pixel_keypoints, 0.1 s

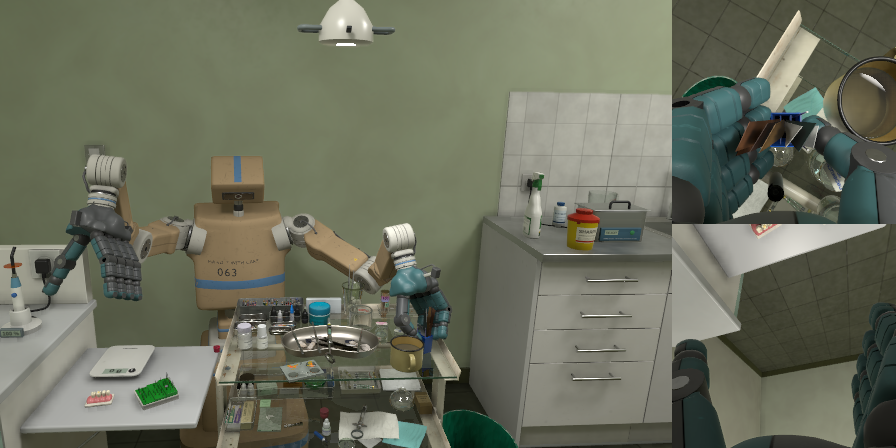R -544 137 1092, -6 98 -21, 97 1 -24, 156, tips 0 -96 181, 43 93 184, 14 93 184, -14 93 184, -43 93 184. L 234 292 1330, 23 96 -19, -81 8 -58, 27, tips 0 30 181, 43 -23 184, 14 -23 184, -14 -23 184, -43 -23 184. Camera 1451, 2 -97 -24

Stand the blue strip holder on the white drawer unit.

R262512500 L574595500581664502590659496t500499500i500501500m500501500r500501500l500501500
